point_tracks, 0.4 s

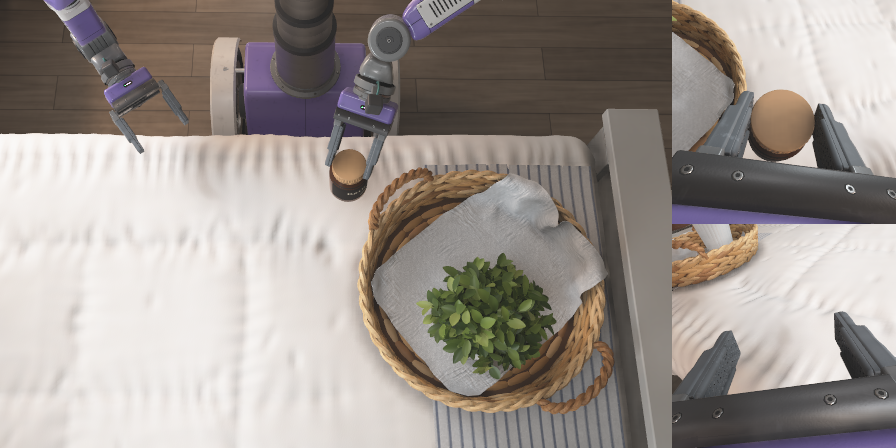R -346 -182 1418, 58 81 2, -79 57 -22, 94. L 23 -103 1238, -28 88 38, -94 -33 8, 58. Camera 1399, 3 -32 -95
0: (124.5, 81.7, 1.416)
1: (184.1, 115.7, 1.431)
2: (135.6, 146.9, 1.406)
10: (369.5, 97.5, 1.193)
11: (327.3, 156.0, 1.241)
12: (369.9, 170.8, 1.235)

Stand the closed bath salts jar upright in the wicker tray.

0: (124.4, 81.6, 1.416)
1: (184.0, 115.7, 1.431)
2: (135.5, 146.8, 1.406)
10: (413.8, 110.6, 1.187)
11: (389.2, 178.7, 1.230)
12: (426.2, 180.4, 1.231)
